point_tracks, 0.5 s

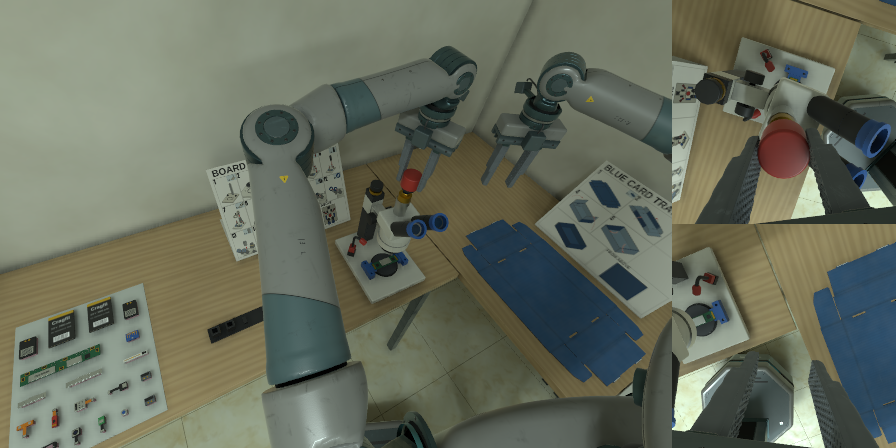R 399 -108 809, -8 64 77, 100 9 3, 50. L 179 -104 782, -9 63 77, 80 51 -32, 44. Base. Camera 909, 8 -63 -77
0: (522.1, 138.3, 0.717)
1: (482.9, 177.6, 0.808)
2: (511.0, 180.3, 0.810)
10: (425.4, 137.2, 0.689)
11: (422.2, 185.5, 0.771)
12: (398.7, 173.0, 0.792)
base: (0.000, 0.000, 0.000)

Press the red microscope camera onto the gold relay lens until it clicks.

0: (521.7, 138.3, 0.717)
1: (482.6, 177.6, 0.808)
2: (510.8, 180.2, 0.810)
10: (423.7, 139.6, 0.696)
11: (419.3, 186.2, 0.779)
12: (399.5, 175.8, 0.797)
